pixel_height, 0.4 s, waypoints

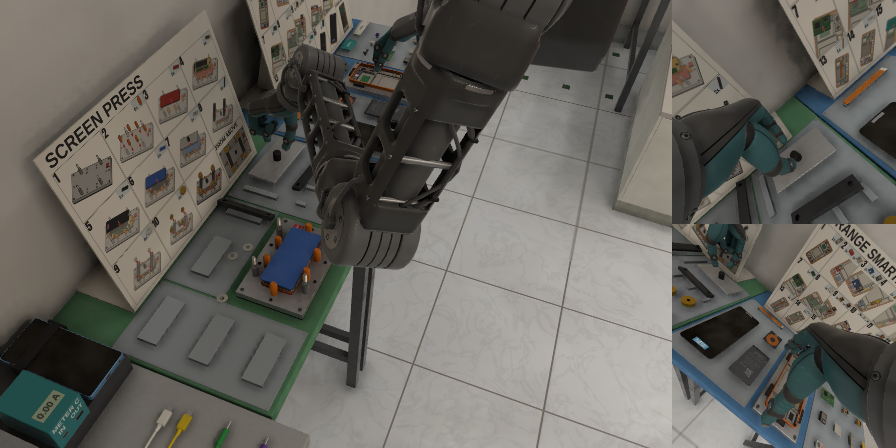R 160 710 1111, 0 100 0, -98 0 21, 96, tips 15 -12 123, 21 106 124, 4 106 125, -13 107 122. L -101 740 906, 1 100 -1, 84 -1 -54, 16, tips 15 -25 125, 15 -68 126, 7 -43 74, -10 -40 67. Base. Camera 801, 1 73 68, 100 -2 0

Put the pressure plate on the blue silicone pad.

R405068091t500500500i500500500r500500500 L276151032500501500499t500499499i500500500m500500500r500501499 B500500500
